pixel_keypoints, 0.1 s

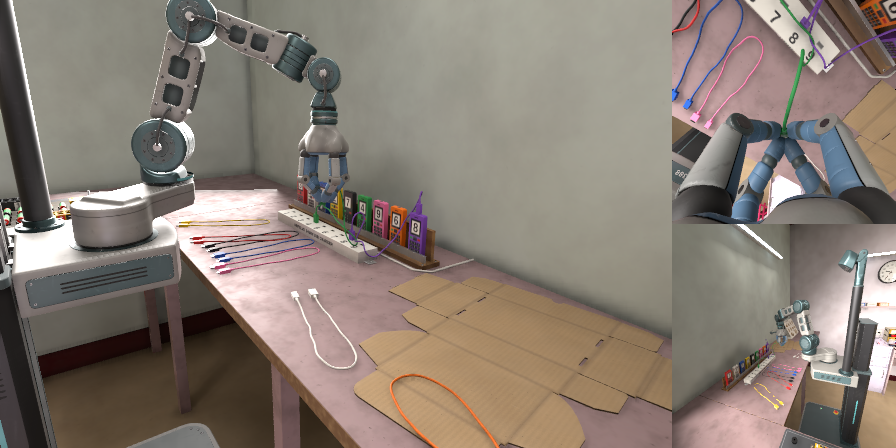R -30 -63 1002, -2 98 20, 50 18 -85, 6, tips 0 -16 156, 16 0 156, 0 9 152, -7 0 152. Base. Camera 416, 1 -95 -30

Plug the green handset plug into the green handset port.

R489370512488445524492449529t500529480i458500466m500467471r533500471
